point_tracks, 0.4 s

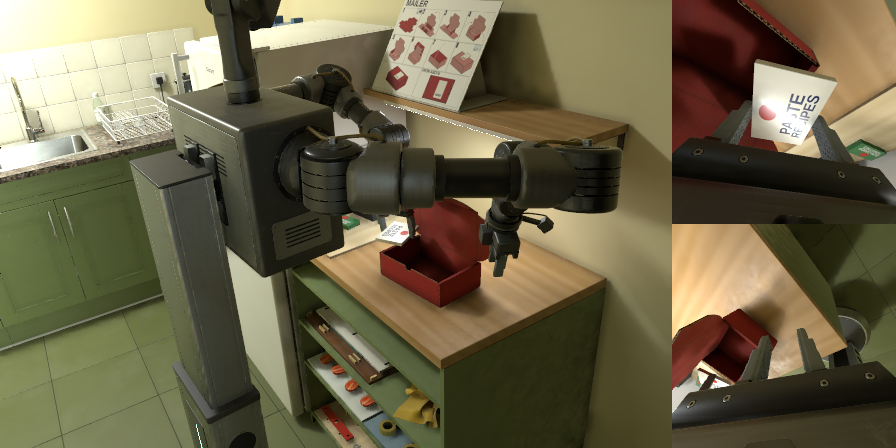R 360 91 1279, 6 74 67, 2 67 -74, 35. L 173 17 1594, 21 76 61, -84 -17 51, 79. Base. Camera 843, -8 -90 -43
0: (502.4, 224.0, 1.199)
1: (492.3, 254.8, 1.300)
2: (497.9, 272.4, 1.259)
10: (390.1, 195.0, 1.521)
11: (381.0, 225.9, 1.620)
12: (412.8, 232.2, 1.569)
base: (0.000, 0.000, 0.000)

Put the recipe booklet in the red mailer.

0: (502.4, 224.3, 1.199)
1: (492.2, 255.1, 1.299)
2: (497.8, 272.7, 1.259)
10: (418.5, 211.5, 1.462)
11: (412.9, 242.3, 1.560)
12: (440.2, 251.2, 1.501)
